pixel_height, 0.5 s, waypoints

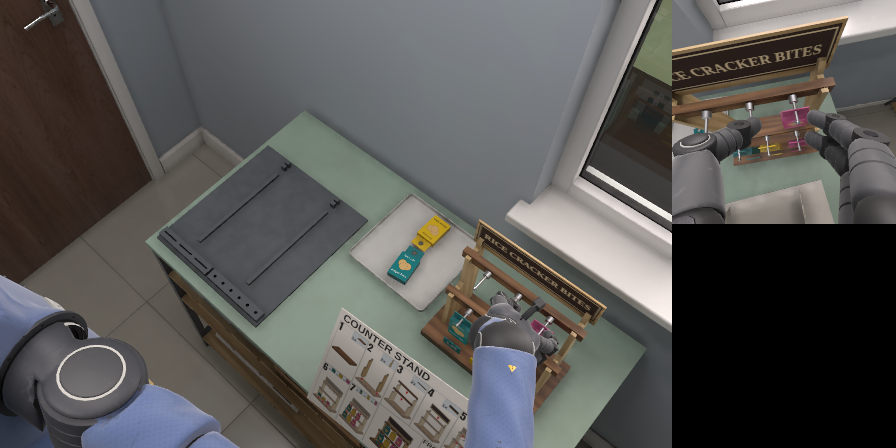R 334 1284 554, 45 79 42, 56 12 -82, 58, tips 0 -41 176, 15 39 179, -15 40 178. Base. Camera 1620, -4 85 53, 100 4 0

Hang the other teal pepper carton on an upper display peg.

R450281319469493519501t500500500i500500500m500500500 B500500500
